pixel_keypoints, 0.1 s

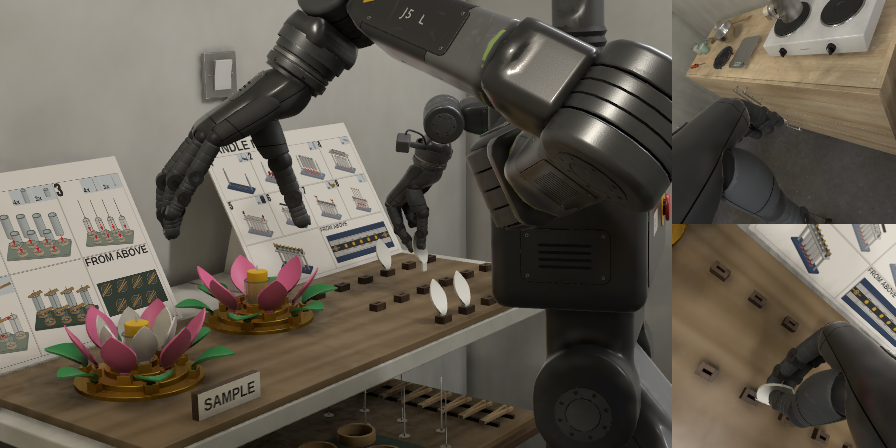R 139 33 1941, 23 97 1, -74 17 66, 0, tips 15 39 124, 24 52 126, 6 52 125, -10 41 57, -22 42 51. L -90 -5 1021, 2 98 19, 99 -5 16, 96, tips 15 12 123, 21 -106 124, 4 -106 125, -13 -107 122, -28 -104 102. Base. Camera 504, -3 -98 -19

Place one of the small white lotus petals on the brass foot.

R563425500583523500574527500t501511496i499495498m500496498r499501499l500500499 L395293500 B500500500
